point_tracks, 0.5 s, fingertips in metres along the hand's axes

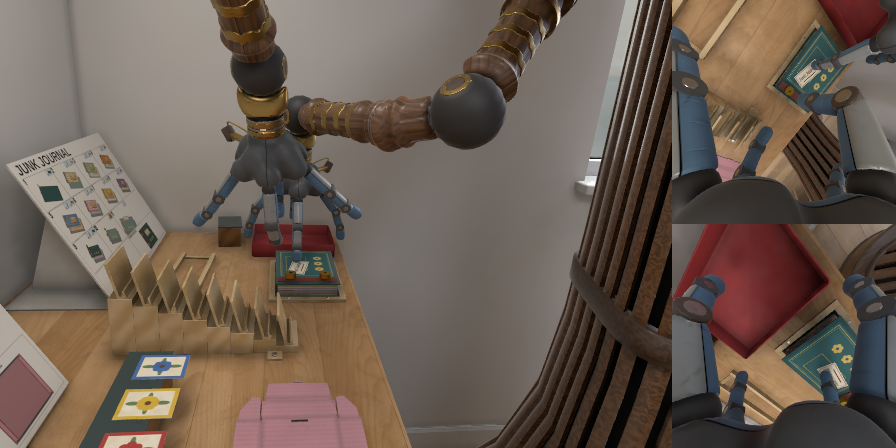R -99 21 1112, -8 90 42, 11 43 -90, 195, tips 0 -109 179, 109 0 178, 0 110 179, -109 0 178. L -107 -3 846, 2 80 60, -4 -60 80, 60, tips 0 40 179, 140 0 163, -1 -40 179, -143 0 160. Base. Camera 434, 6 -95 -30
0: (296.1, 184.8, 1.062)
1: (292.7, 213.2, 1.209)
2: (295.6, 253.5, 1.016)
3 thumb: (0.000, -0.109, 0.179)
4 index: (0.109, 0.000, 0.178)
5 middle: (0.000, 0.110, 0.179)
6 ring: (-0.109, 0.000, 0.178)
10: (269.8, 163.6, 0.774)
11: (277.7, 208.8, 0.878)
12: (275.0, 234.9, 0.814)
13 thumb: (0.000, 0.040, 0.179)
14 index: (0.140, 0.000, 0.163)
15 middle: (-0.001, -0.040, 0.179)
16 ring: (-0.143, 0.000, 0.160)
base: (0.000, 0.000, 0.000)

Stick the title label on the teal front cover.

0: (295.6, 183.9, 1.084)
1: (292.2, 211.3, 1.232)
2: (295.0, 251.2, 1.040)
4 index: (0.109, 0.000, 0.179)
5 middle: (0.001, 0.110, 0.179)
10: (270.1, 163.4, 0.774)
11: (278.0, 208.5, 0.878)
12: (275.3, 234.7, 0.813)
14 index: (0.146, 0.000, 0.157)
15 middle: (0.000, -0.040, 0.179)
16 ring: (-0.146, 0.000, 0.157)
